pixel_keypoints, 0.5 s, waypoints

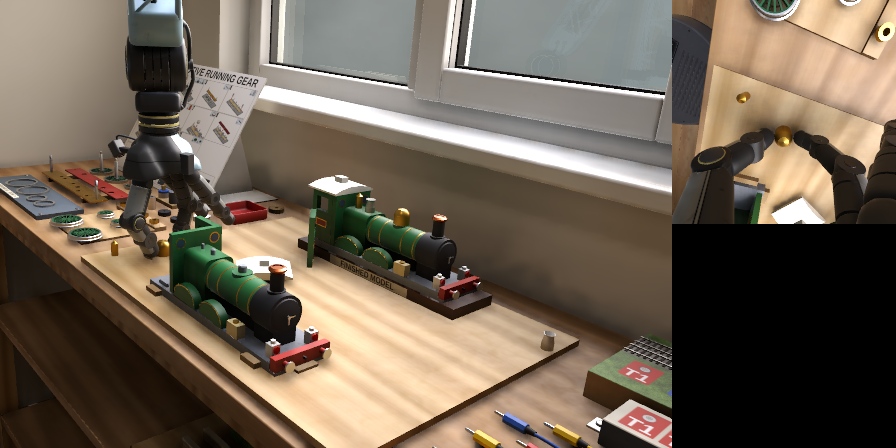R -278 26 1049, -5 95 32, 52 -25 82, 26, tips 0 -26 176, 30 125 157, 0 23 178, -30 125 157. Camera 397, 7 -95 -30

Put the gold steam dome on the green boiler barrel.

R325411499322523508332517491t500513496i500492507m500479493r500492507
